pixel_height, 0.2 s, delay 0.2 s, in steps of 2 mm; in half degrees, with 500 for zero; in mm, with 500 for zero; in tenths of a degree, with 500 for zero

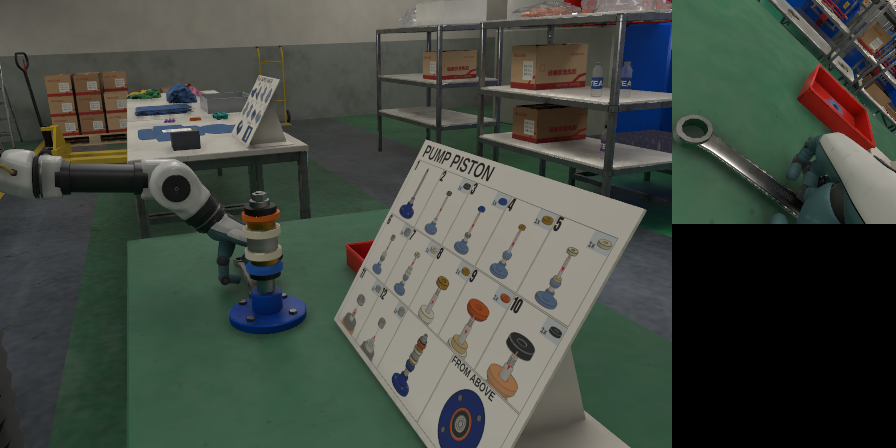R -162 404 1012, 6 100 -2, 94 -5 33, 22, tips 17 22 106, 17 72 108, 7 44 73, -9 39 64, -22 39 58. Base. Camera 1209, -1 29 96, 100 4 0

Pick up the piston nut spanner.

R251280404500500500501t500500500i500499500m500500500r500501501l500500502 B500500500
